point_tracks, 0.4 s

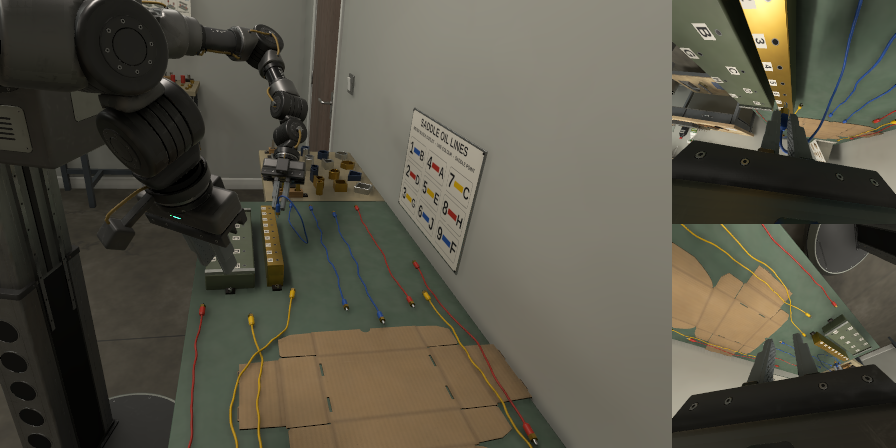R -157 46 571, 9 66 74, -91 -25 34, 26. L -148 -49 1125, -11 94 -32, 99 11 -1, 11. Base. Camera 1496, 9 -89 -44
0: (183.9, 192.4, 0.482)
1: (230.1, 262.7, 0.563)
2: (201.7, 253.0, 0.579)
10: (284.6, 162.4, 1.163)
11: (283.8, 204.7, 1.125)
12: (272.0, 203.4, 1.125)
base: (0.000, 0.000, 0.000)

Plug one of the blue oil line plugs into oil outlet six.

0: (183.8, 192.4, 0.482)
1: (230.0, 262.7, 0.563)
2: (201.6, 253.0, 0.579)
10: (281.3, 173.1, 1.134)
11: (278.3, 216.6, 1.095)
12: (270.4, 215.7, 1.096)
